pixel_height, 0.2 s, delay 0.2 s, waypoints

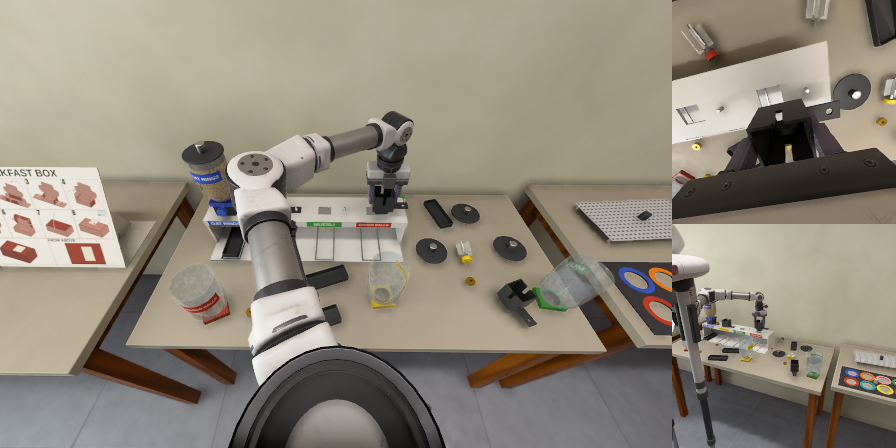R 141 526 563, 0 100 -1, 100 0 -1, 61. Base. Head 1 49. Camera 735, 0 75 66, 100 0 0

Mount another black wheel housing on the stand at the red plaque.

R374196194501500500496 B501500500 E504499
